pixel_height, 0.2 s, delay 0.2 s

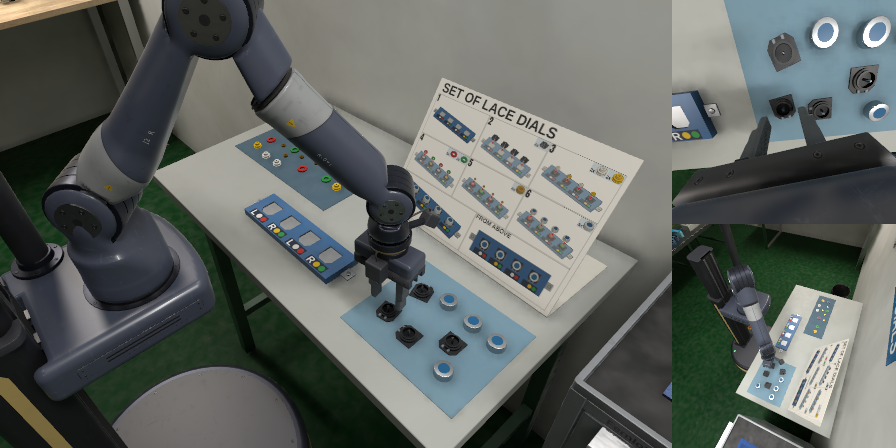R 50 659 563, -1 100 0, 76 1 -65, 42. Base. Camera 710, -4 65 76, 100 6 0

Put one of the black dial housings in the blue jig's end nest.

R388297045500500500500 B500500500
